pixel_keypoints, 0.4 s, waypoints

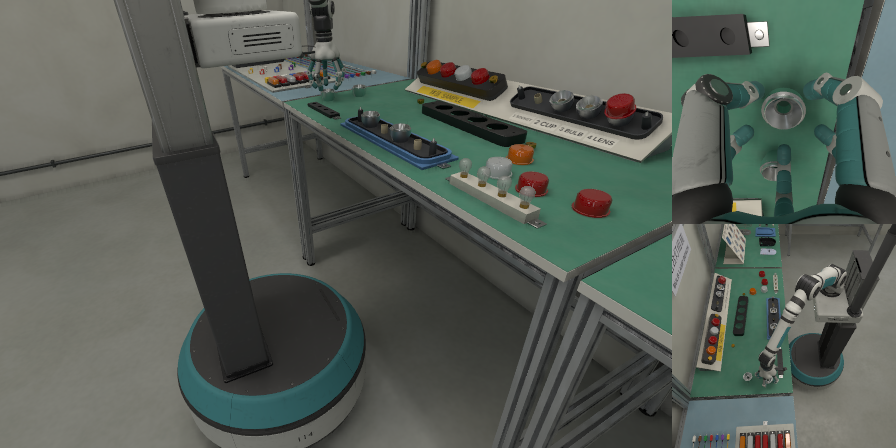R -33 -531 1422, 6 84 53, 49 -49 72, 76, tips 0 -46 147, 43 -14 147, 27 37 147, -27 37 146, -43 -14 146. Base. Camera 1167, -6 -84 -53

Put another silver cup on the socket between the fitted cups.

R488247507485302510497295503t500508500i493503500m495494500r503494500l507501500 B500500500
